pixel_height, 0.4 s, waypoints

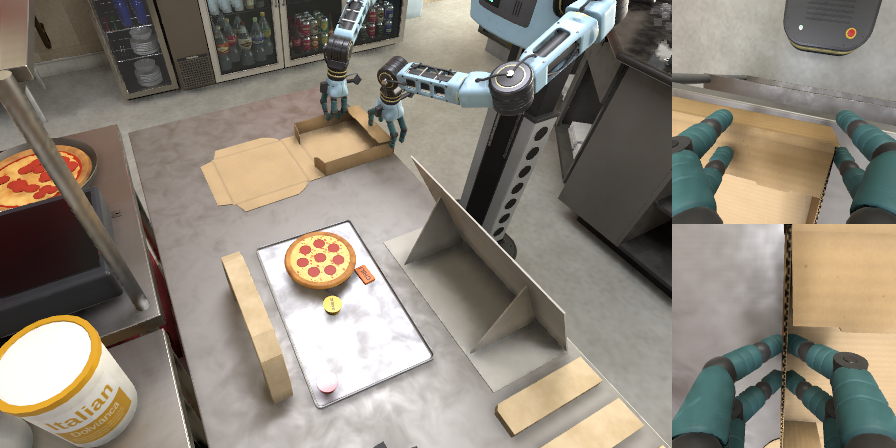R -8 771 1206, -9 100 -4, 49 1 -87, 0, tips 19 -5 130, 19 6 130, -19 5 130, -19 -7 131. L 159 751 1089, 2 97 23, 56 18 -81, 87, tips 19 52 131, 19 -51 131, -19 -55 130, -19 53 131. Base. Camera 811, 0 73 68, 100 0 0

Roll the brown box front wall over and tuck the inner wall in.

R332114041497499500500t500529479i500458462m500461464r500543461 L384131056501501483501t500500500i500500500m500506502r500480501 B500500500
